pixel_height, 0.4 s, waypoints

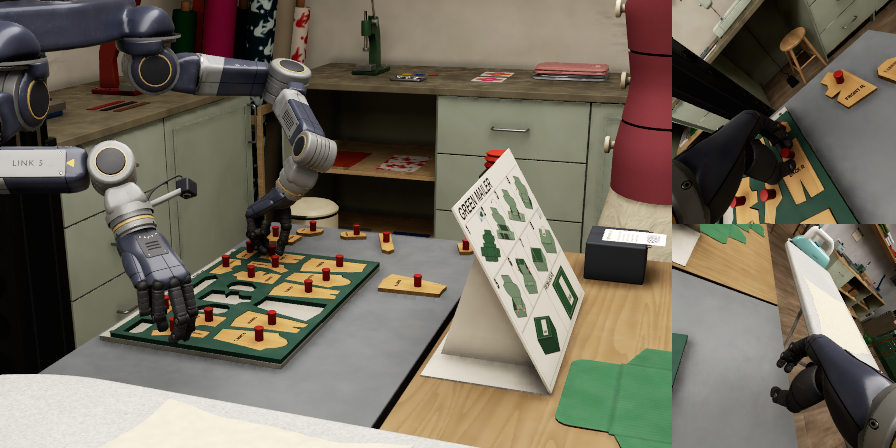R -233 500 1172, 0 100 0, 63 0 -78, 30, tips 15 24 124, 24 69 125, 6 69 125, -10 40 66, -22 39 60. L -136 577 1761, 2 100 -2, 90 -3 -43, 16, tips 14 -29 125, 24 -61 126, 6 -60 126, -9 -40 63, -21 -39 57. Base. Camera 612, 0 29 96, 100 1 0

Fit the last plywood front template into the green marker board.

R170327112500500500501t500500500i500500500m500500500r500500500l500500500 L271230059500499500514t500505500i500493500m500490500r500500502l500500502
